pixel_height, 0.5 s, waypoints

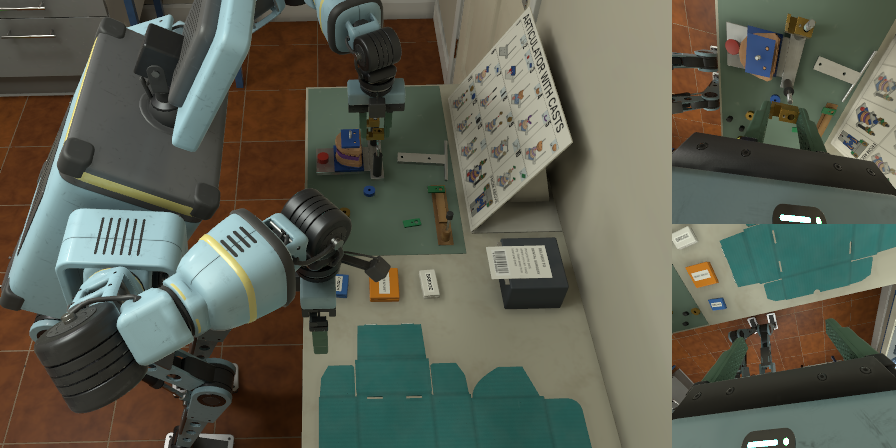R -36 928 583, 0 100 0, 2 0 -100, 110. L 67 1055 1102, 1 100 1, 100 -1 2, 37. Base. Camera 1206, -1 78 63, 100 1 0

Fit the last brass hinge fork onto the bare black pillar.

R320311278 L374129147500499500490 B500500500
